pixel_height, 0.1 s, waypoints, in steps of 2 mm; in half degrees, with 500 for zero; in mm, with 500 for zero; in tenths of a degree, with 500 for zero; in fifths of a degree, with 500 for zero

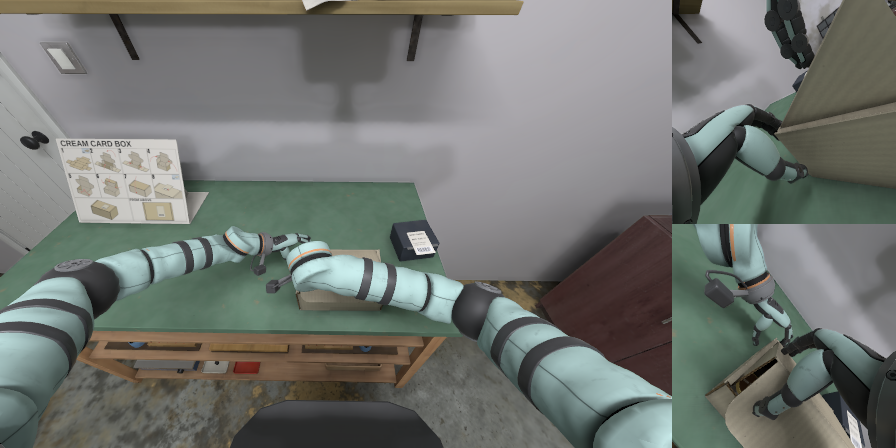R -69 518 345, -1 100 7, -16 -7 99, 77, tips 13 -6 103, 17 79 107, 3 88 105. L -101 599 452, 42 91 5, -71 36 -61, 49, tips 12 -9 105, 18 -69 106, 4 -70 105. Base. Head 1 44. Camera 1488, 0 72 70, 100 0 0

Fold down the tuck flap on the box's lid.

R307269484500500500485t499502501i500494501m500500500 L301254444501500501501t500500500i500500500m500500501 B500501500 E498500
